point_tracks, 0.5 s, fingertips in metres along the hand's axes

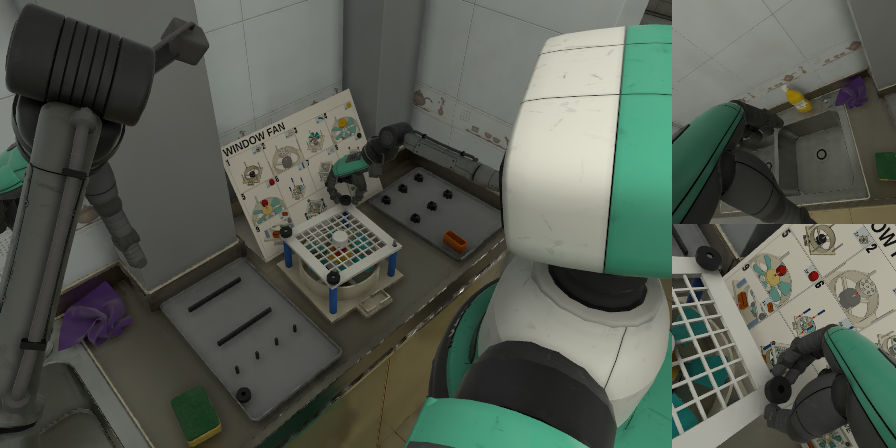R 25 -62 1247, 0 72 69, -95 -21 22, 28, tips 15 25 124, 24 68 125, 6 68 125, -10 39 64, -21 39 59. L -229 8 474, 0 73 69, 87 34 -35, 96, tips 15 12 123, 21 -106 124, 4 -106 125, -13 -107 122, -28 -104 102. Base. Camera 1719, 1 -73 -69
0: (346.1, 157.5, 1.164)
1: (354.7, 199.3, 1.242)
2: (336.0, 195.4, 1.252)
3 thumb: (0.015, 0.025, 0.124)
4 index: (0.024, 0.068, 0.125)
5 middle: (0.006, 0.068, 0.125)
6 ring: (-0.010, 0.039, 0.064)
7 little: (-0.021, 0.039, 0.059)
10: (35.9, 119.7, 0.391)
11: (133.3, 254.4, 0.453)
12: (45.3, 211.2, 0.494)
13 thumb: (0.015, 0.012, 0.123)
14 index: (0.021, -0.106, 0.124)
15 middle: (0.004, -0.106, 0.125)
16 ring: (-0.013, -0.107, 0.122)
17 little: (-0.028, -0.104, 0.102)
base: (0.000, 0.000, 0.000)

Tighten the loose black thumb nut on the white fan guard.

0: (346.0, 156.9, 1.165)
1: (350.6, 196.8, 1.248)
2: (338.9, 197.1, 1.246)
3 thumb: (0.016, 0.033, 0.123)
4 index: (0.023, 0.063, 0.125)
5 middle: (0.006, 0.063, 0.125)
6 ring: (-0.010, 0.040, 0.065)
7 little: (-0.021, 0.039, 0.058)
10: (34.9, 120.0, 0.391)
11: (132.5, 254.6, 0.453)
12: (44.5, 211.4, 0.494)
